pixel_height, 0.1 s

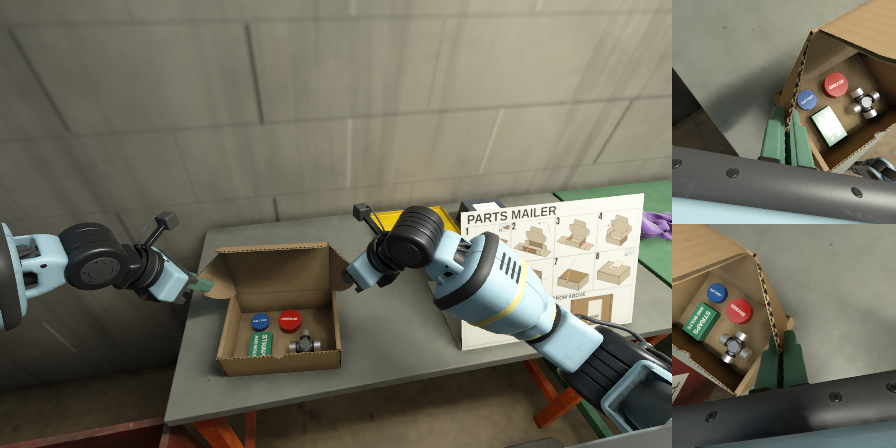R 27 474 403, -42 83 35, 65 1 76, 2. L -257 470 379, 35 83 43, 78 -1 -62, 2. Base. Head -10 40. Camera 634, 0 64 77, 100 0 0

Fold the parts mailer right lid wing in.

R344278159499521499498 L208286163498479500498 B500500500 E501500
